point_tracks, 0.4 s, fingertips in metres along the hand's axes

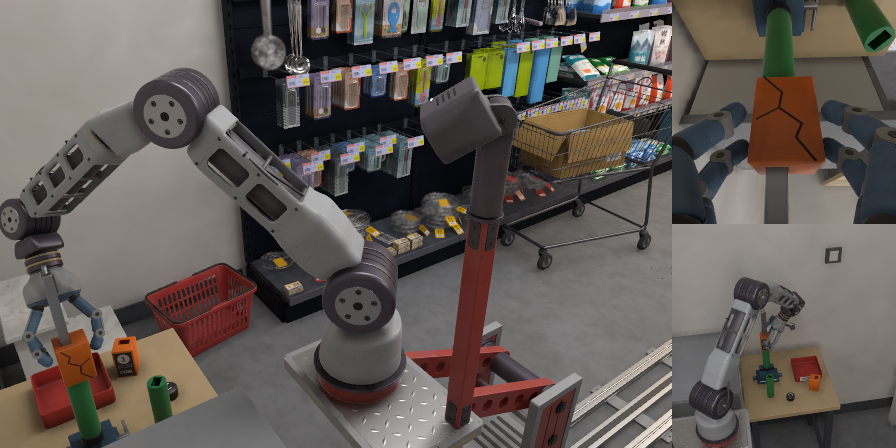R -475 226 982, 32 94 -5, 83 -25 50, 62, tips 18 -39 147, 18 39 147, -18 39 147, -18 -39 147. Camera 926, 0 -89 -46
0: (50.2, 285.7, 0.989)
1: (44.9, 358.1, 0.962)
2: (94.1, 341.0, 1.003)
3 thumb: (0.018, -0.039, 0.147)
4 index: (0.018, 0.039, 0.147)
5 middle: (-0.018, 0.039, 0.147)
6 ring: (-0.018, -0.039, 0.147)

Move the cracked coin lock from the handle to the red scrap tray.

0: (50.6, 286.2, 0.987)
1: (54.6, 355.5, 0.967)
2: (85.9, 344.7, 0.994)
3 thumb: (0.018, 0.002, 0.132)
4 index: (0.018, -0.014, 0.123)
5 middle: (-0.018, -0.015, 0.124)
6 ring: (-0.018, 0.014, 0.124)
